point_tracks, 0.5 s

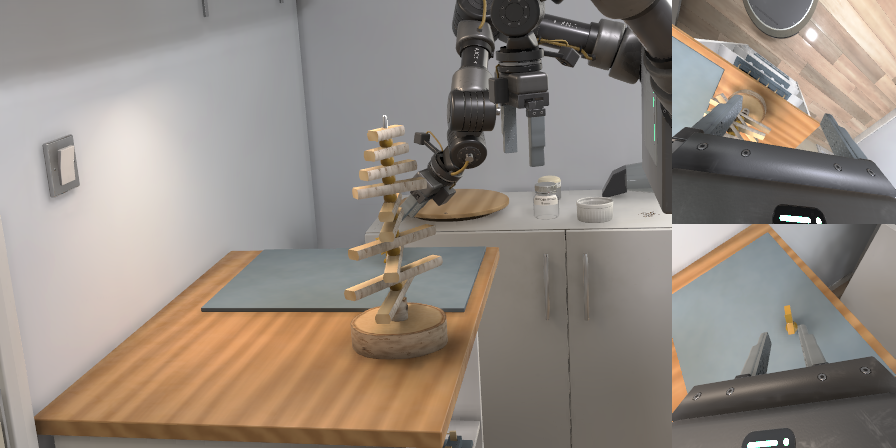R 142 -22 2078, -52 63 58, 58 -24 78, 39. L 281 -109 1543, 8 97 25, 15 23 -96, 110. Base. Camera 611, -8 -97 -24
0: (439.2, 173.2, 2.008)
1: (397.3, 215.6, 2.055)
2: (412.8, 208.9, 2.100)
10: (519.2, 70.2, 1.513)
11: (536.9, 157.6, 1.480)
12: (508.3, 143.4, 1.605)
base: (0.000, 0.000, 0.000)

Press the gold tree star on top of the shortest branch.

0: (438.7, 178.6, 2.019)
1: (397.2, 220.4, 2.068)
2: (412.8, 213.6, 2.113)
10: (519.4, 70.1, 1.513)
11: (537.1, 157.6, 1.481)
12: (508.5, 143.4, 1.605)
